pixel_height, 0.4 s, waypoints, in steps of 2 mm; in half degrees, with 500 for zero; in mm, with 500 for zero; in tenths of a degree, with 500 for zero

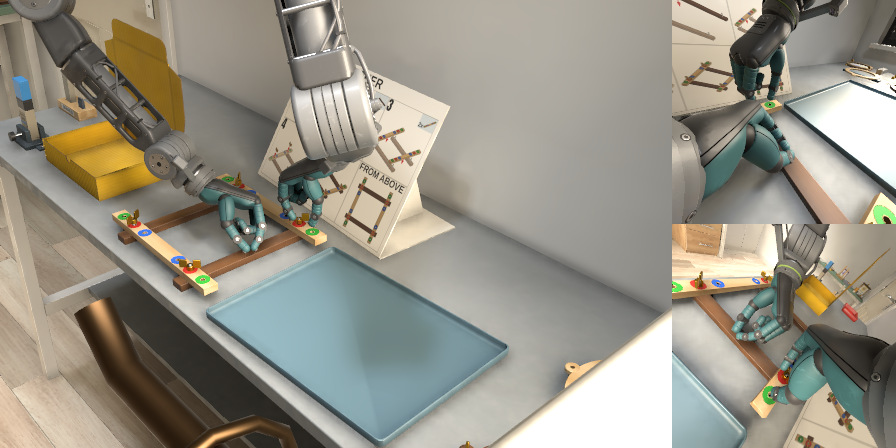R -64 746 1289, 0 100 0, -85 0 52, 18, tips 15 21 124, 16 65 124, 7 44 74, -10 40 66. L -156 775 1233, 23 77 -59, -94 1 -35, 0, tips 19 -39 122, 17 -54 122, 7 -44 73, -10 -41 65. Base. Camera 1599, 0 51 86, 100 0 0

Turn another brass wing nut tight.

R313210427500500500505t500499500i499510502m500500500r500500500 L246250406501500502507t496508502i498492503m500500500r500500500 B500500500
